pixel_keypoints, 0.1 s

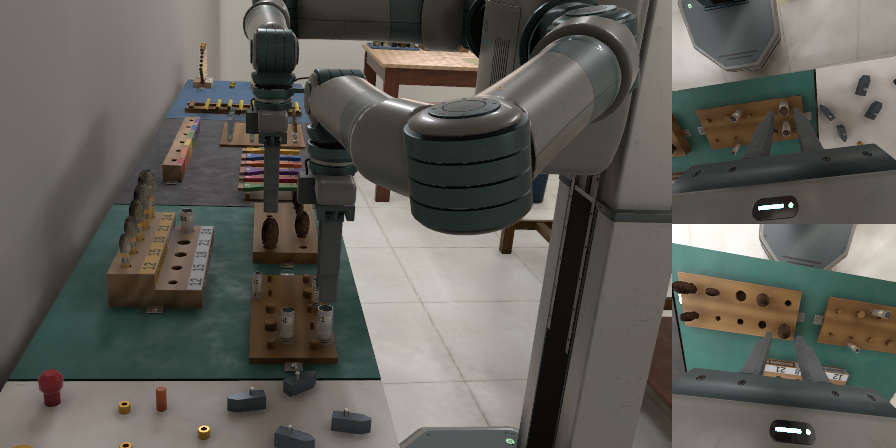R -115 -42 1293, -5 94 35, 9 35 -93, 44. L -13 85 1004, -6 94 34, 9 35 -93, 36. Base. Camera 522, 5 -94 -34

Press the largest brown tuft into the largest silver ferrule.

R436366501434457501434474501 L494470501 B500500500
